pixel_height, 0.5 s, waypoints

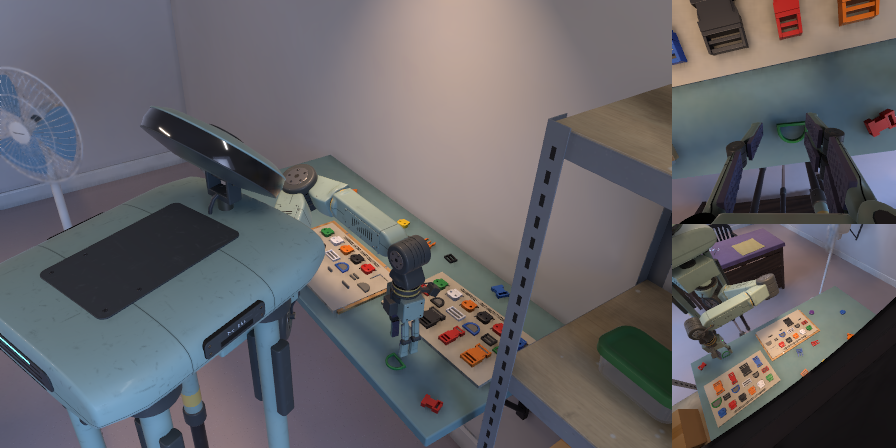R 156 985 995, 0 100 0, 40 0 -92, 53. Base. Camera 1042, 0 55 83, 100 0 0

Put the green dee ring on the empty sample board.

R399345050500580500500 B500500500
